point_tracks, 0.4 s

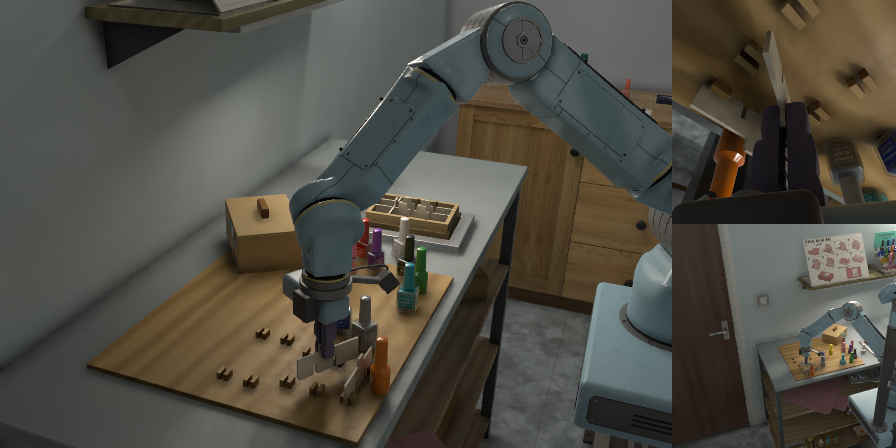R -15 168 1024, -1 91 41, -59 -34 74, 2. Base. Camera 634, 2 -91 -41
0: (325.1, 268.0, 0.976)
1: (329.1, 350.0, 1.016)
2: (319.7, 342.5, 1.033)
base: (0.000, 0.000, 0.000)

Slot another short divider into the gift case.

0: (338.1, 192.3, 0.981)
1: (339.8, 276.7, 1.022)
2: (332.5, 270.6, 1.038)
